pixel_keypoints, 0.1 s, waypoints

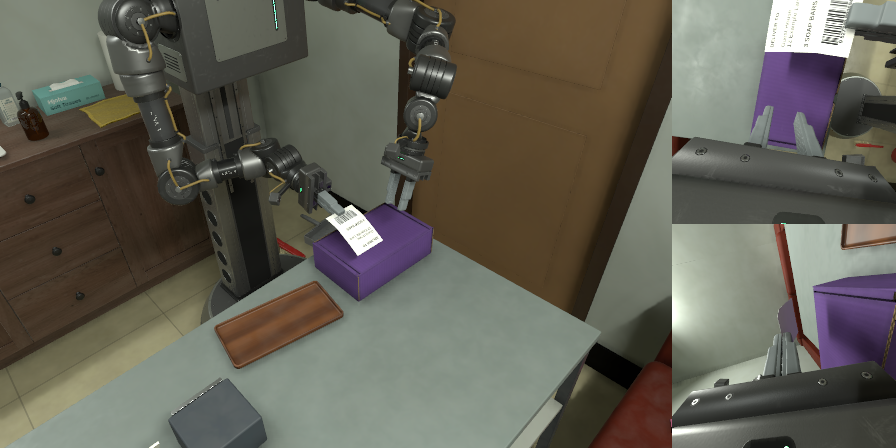R 5 -27 1109, 64 59 -49, -8 69 72, 0. L 140 -52 1140, -20 90 39, -64 -43 64, 30. Base. Camera 1609, -5 -79 -61

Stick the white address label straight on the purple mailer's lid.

R485426537518462537516473541 L572392502551460500567472501 B500500500
